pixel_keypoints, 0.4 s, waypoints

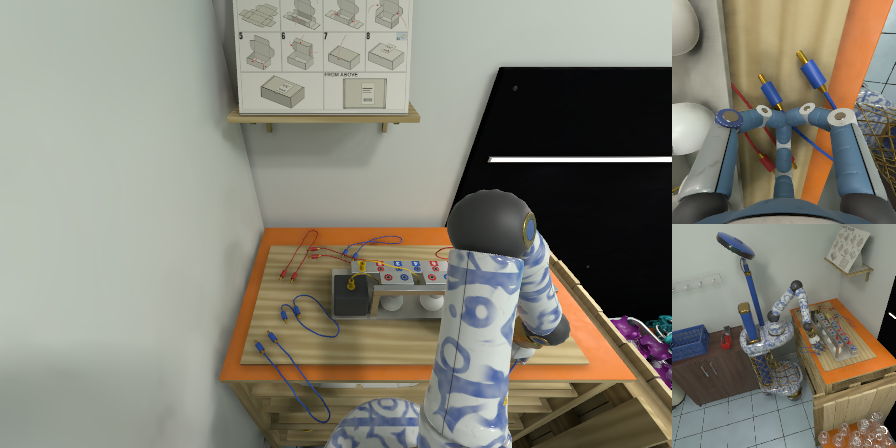R 439 324 722, 16 53 84, -41 80 -43, 0, tips 0 -5 133, 7 4 135, -7 3 134. Base. Head 0 40. Camera 1605, 0 -76 -64

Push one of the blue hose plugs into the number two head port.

R683658477665663483663679478t500508495i487492490m511495492 B500500500
